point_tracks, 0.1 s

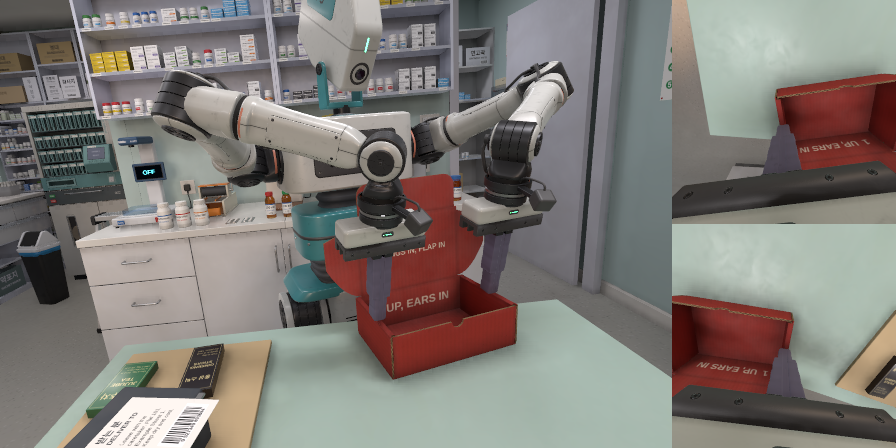R 69 143 611, 2 91 42, -95 15 -28, 0. L 279 109 669, 3 91 42, -95 15 -28, 0. Base. Camera 1242, -9 -97 -24
0: (378.8, 245.4, 0.560)
1: (381.9, 308.0, 0.613)
2: (370.8, 310.6, 0.608)
10: (499.0, 223.2, 0.619)
11: (483.9, 284.4, 0.667)
12: (493.1, 282.2, 0.672)
base: (0.000, 0.000, 0.000)

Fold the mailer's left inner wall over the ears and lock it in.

0: (370.4, 232.3, 0.550)
1: (385.7, 294.3, 0.610)
2: (351.6, 301.8, 0.594)
10: (500.1, 216.1, 0.616)
11: (484.2, 277.5, 0.665)
12: (493.5, 275.4, 0.671)
